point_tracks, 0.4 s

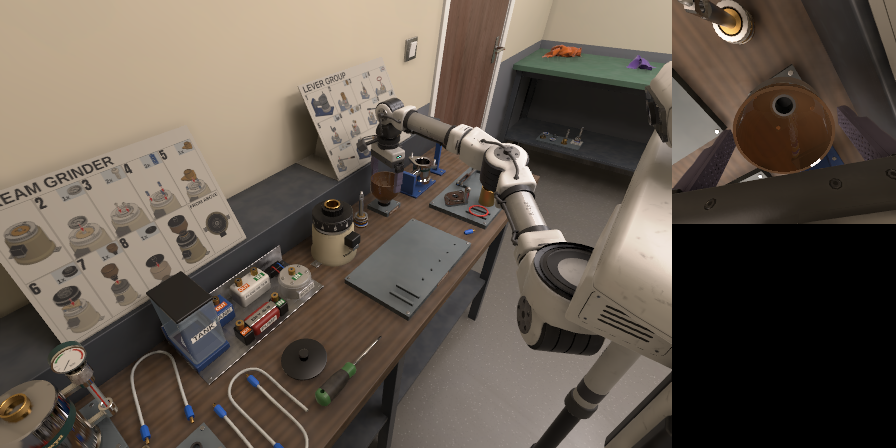R 158 -139 1174, 2 80 61, -49 -52 70, 110. Base. Camera 697, -2 -79 -61
0: (386.8, 144.5, 1.101)
1: (396.9, 188.5, 1.129)
2: (372.9, 170.8, 1.219)
base: (0.000, 0.000, 0.000)

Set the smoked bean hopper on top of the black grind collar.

0: (386.7, 146.7, 1.105)
1: (396.3, 190.1, 1.135)
2: (373.3, 173.0, 1.222)
